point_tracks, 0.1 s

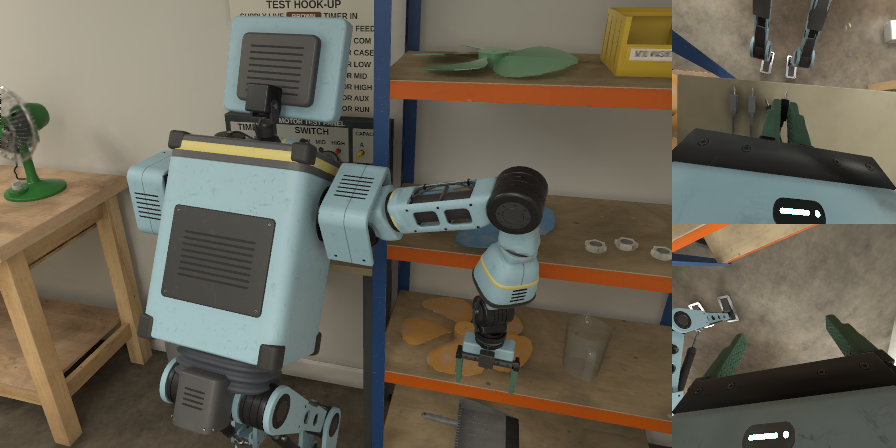R 353 374 1258, 3 90 43, 93 13 -34, 110. L -57 24 1585, -18 98 0, -91 -17 38, 11. Base. Camera 1611, -3 -90 -44
0: (488.5, 340.2, 1.206)
1: (456.2, 374.7, 1.281)
2: (512.5, 387.4, 1.236)
10: (323.3, 191.5, 1.586)
11: (311.5, 230.1, 1.591)
12: (320.7, 231.9, 1.579)
base: (0.000, 0.000, 0.000)

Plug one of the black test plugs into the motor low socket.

0: (488.3, 340.0, 1.206)
1: (456.1, 374.6, 1.281)
2: (512.4, 387.3, 1.236)
10: (318.2, 186.7, 1.594)
11: (313.8, 226.5, 1.586)
12: (320.5, 226.7, 1.584)
